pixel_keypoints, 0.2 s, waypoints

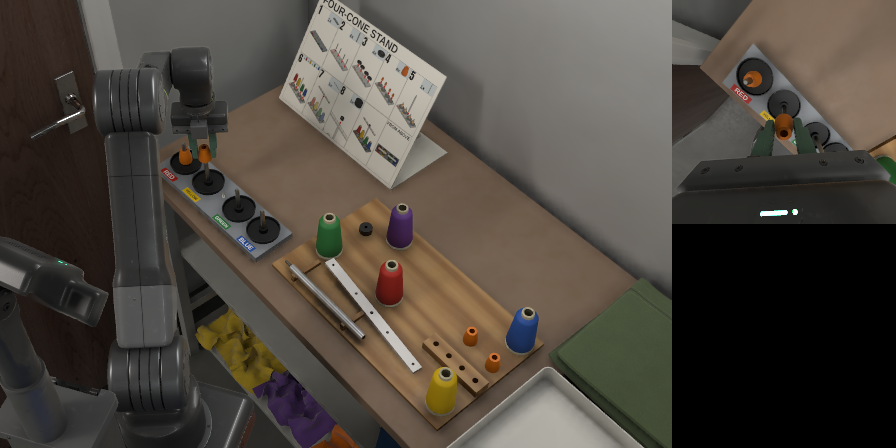R -276 -153 1904, -2 65 76, 100 -4 5, 27. Base. Camera 1469, 1 -65 -76

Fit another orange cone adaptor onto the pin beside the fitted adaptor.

R364333505359396504379395504 B500500500
